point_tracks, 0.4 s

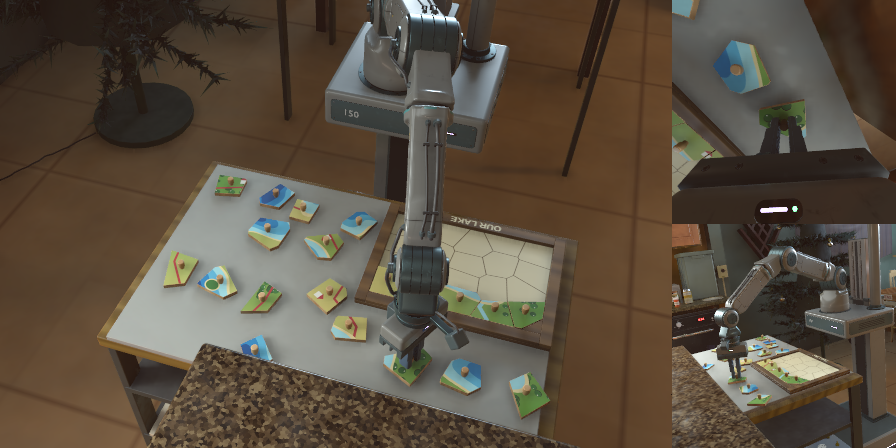R 124 221 1223, 1 70 72, -71 51 -48, 11. Base. Camera 1864, 0 -69 -72
0: (414.4, 312.0, 1.137)
1: (415.4, 350.2, 1.231)
2: (402.9, 361.4, 1.216)
base: (0.000, 0.000, 0.000)

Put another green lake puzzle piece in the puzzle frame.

0: (446.2, 278.8, 1.133)
1: (443.4, 322.6, 1.222)
2: (433.9, 327.9, 1.215)
